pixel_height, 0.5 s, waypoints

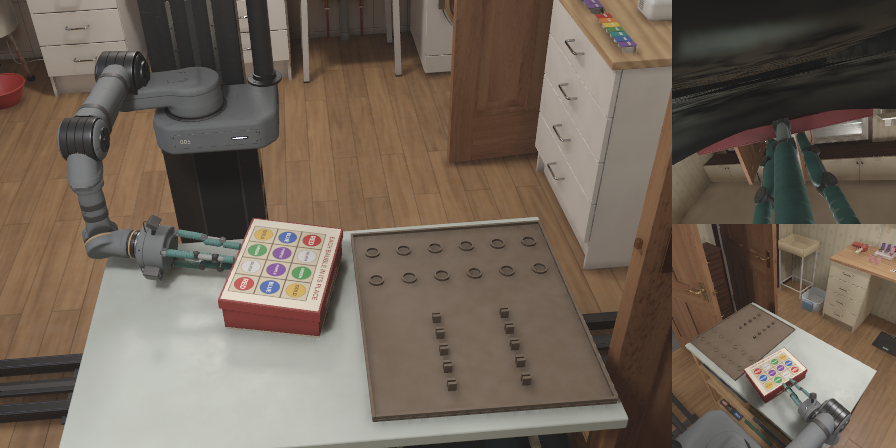R -274 1083 1306, 98 6 -18, 13 50 86, 37. Base. Camera 1164, -3 61 79, 100 4 0

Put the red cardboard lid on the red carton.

R231260069499500495494 B500500500
